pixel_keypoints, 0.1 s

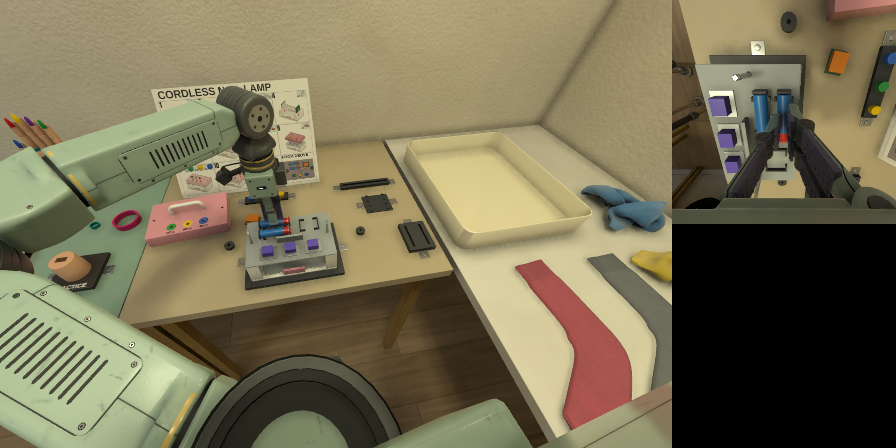R -148 -19 607, 0 66 75, -18 -74 65, 8. Base. Camera 546, 0 -66 -75

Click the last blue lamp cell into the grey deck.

R418413497430491479431463516 B500500500
